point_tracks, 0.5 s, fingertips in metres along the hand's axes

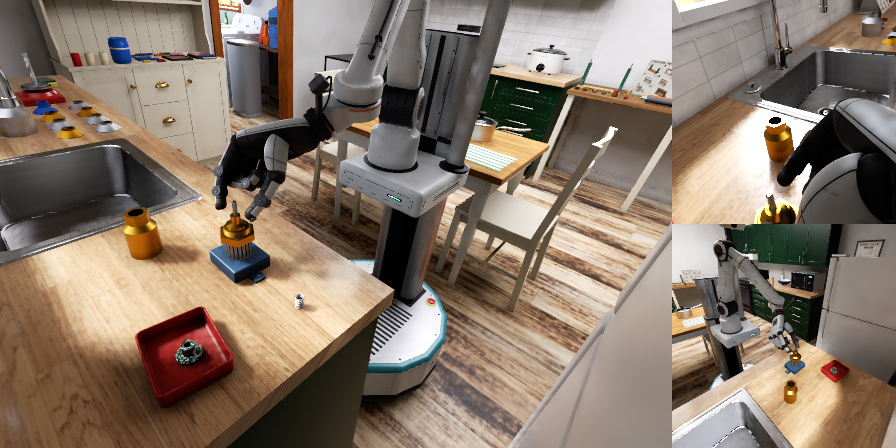R -176 -35 613, -35 93 -10, -89 -30 33, 26, tips 21 33 177, 22 99 178, 9 61 104, -14 58 89, -31 57 81. Base. Camera 449, 7 -83 -55
0: (261.3, 142.4, 0.624)
1: (246.9, 207.1, 0.605)
2: (226.4, 199.9, 0.620)
3 thumb: (0.021, 0.033, 0.177)
4 index: (0.022, 0.099, 0.178)
5 middle: (0.009, 0.061, 0.104)
6 ring: (-0.014, 0.058, 0.089)
7 little: (-0.031, 0.057, 0.081)
base: (0.000, 0.000, 0.000)

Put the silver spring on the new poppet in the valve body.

0: (270.9, 91.4, 0.570)
1: (252.7, 160.3, 0.551)
2: (231.2, 153.2, 0.568)
3 thumb: (0.022, 0.033, 0.177)
4 index: (0.022, 0.100, 0.178)
5 middle: (0.009, 0.062, 0.105)
6 ring: (-0.014, 0.057, 0.094)
7 little: (-0.030, 0.056, 0.084)
